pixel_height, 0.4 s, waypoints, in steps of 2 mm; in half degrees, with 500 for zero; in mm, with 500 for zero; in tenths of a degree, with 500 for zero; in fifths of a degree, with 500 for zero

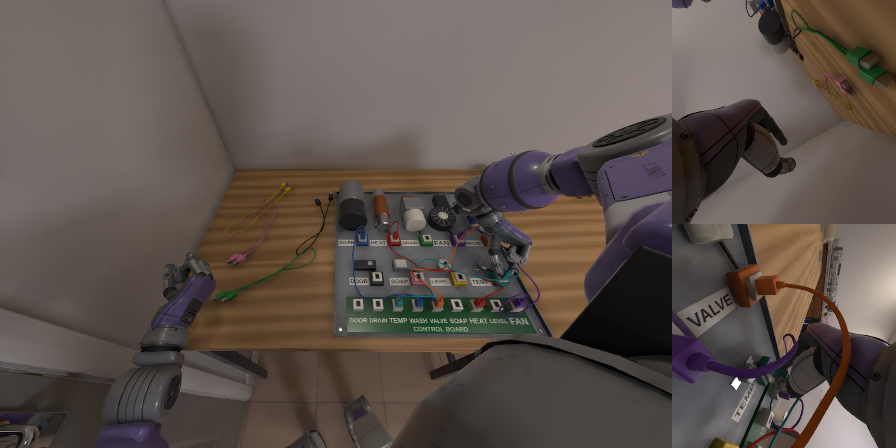R 439 523 281, -8 63 -77, 100 5 -6, 2, tips 14 35 124, 16 59 125, 7 45 64, -10 43 56. L -323 411 238, -65 -4 76, -76 5 -65, 12, tips 15 -27 124, 15 -66 125, 6 -43 74, -10 -40 66. Base. Head -28 50. Camera 1410, 0 76 64, 100 0 0

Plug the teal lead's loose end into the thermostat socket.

R503271441500500500498t503513496i502486495m500500500r500500500 L180262500t500500500i500500501m500500500r500500500 B500500500
